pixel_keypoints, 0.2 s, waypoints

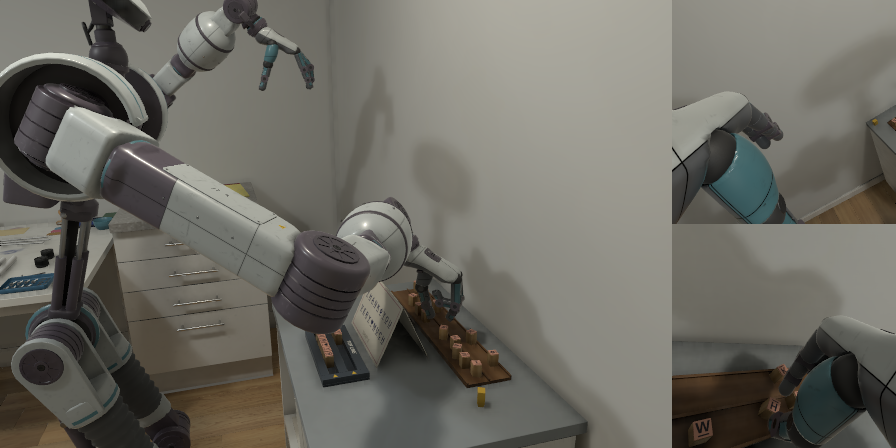R 242 206 1148, 6 96 28, 90 6 -43, 11, tips 21 36 153, 23 80 154, 8 54 93. L -151 -425 1501, 3 96 29, -97 10 -20, 119, tips 21 14 152, 30 -130 154, 6 -130 154. Base. Camera 619, -3 -95 -30

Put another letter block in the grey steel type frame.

R604561499600633498610635501t500500500i500501501m500500500 L447227499427292500472288500 B500500500
